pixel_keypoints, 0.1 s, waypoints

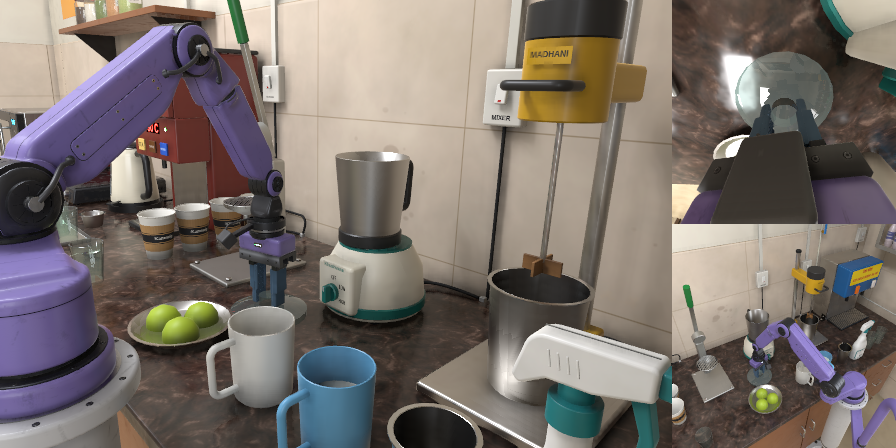R -126 135 931, -1 96 27, 84 16 -51, 35. Camera 1236, 1 -96 -27

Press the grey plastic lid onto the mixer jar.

R431499493423587492442595497
